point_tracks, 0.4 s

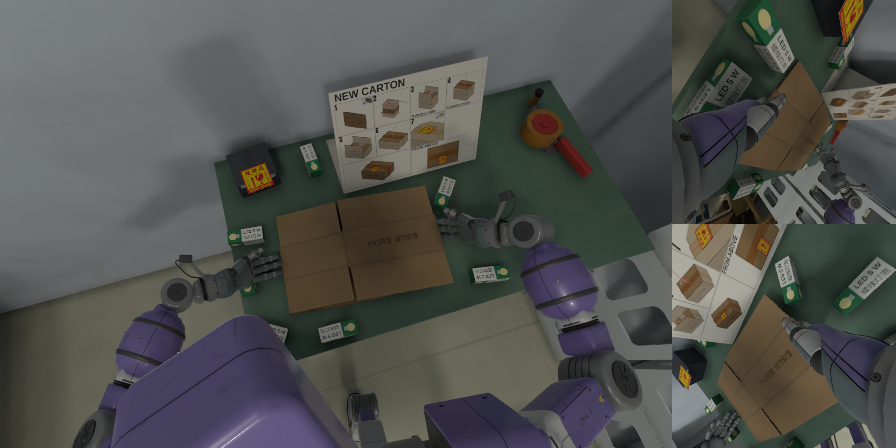R 235 19 904, -96 15 24, 22 -11 97, 32, tips 55 104 74, 27 143 96, 5 159 95, -18 149 92. L -153 106 895, 97 -16 -18, -17 10 -98, 30, tips 55 -104 75, 27 -143 96, 6 -154 101, -18 -144 98. Base. Camera 987, 0 -35 -94
0: (482.3, 223.3, 0.875)
1: (431.0, 232.3, 0.879)
2: (430.4, 229.5, 0.929)
3: (0.055, 0.104, 0.074)
4: (0.027, 0.143, 0.096)
5: (0.005, 0.159, 0.095)
6: (-0.018, 0.149, 0.092)
10: (226.7, 273.2, 0.916)
11: (268.6, 269.0, 0.870)
12: (275.5, 264.6, 0.919)
13: (0.055, -0.104, 0.075)
14: (0.027, -0.143, 0.096)
15: (0.006, -0.154, 0.101)
16: (-0.018, -0.144, 0.098)
base: (0.000, 0.000, 0.000)

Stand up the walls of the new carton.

0: (475.9, 222.3, 0.860)
1: (423.5, 230.4, 0.875)
2: (423.8, 228.6, 0.909)
3: (0.056, 0.104, 0.074)
5: (0.004, 0.140, 0.114)
6: (-0.017, 0.137, 0.106)
10: (230.6, 273.4, 0.924)
11: (271.1, 269.8, 0.873)
12: (278.6, 265.4, 0.921)
13: (0.056, -0.104, 0.074)
14: (0.027, -0.143, 0.097)
15: (0.001, -0.152, 0.104)
16: (-0.019, -0.150, 0.090)
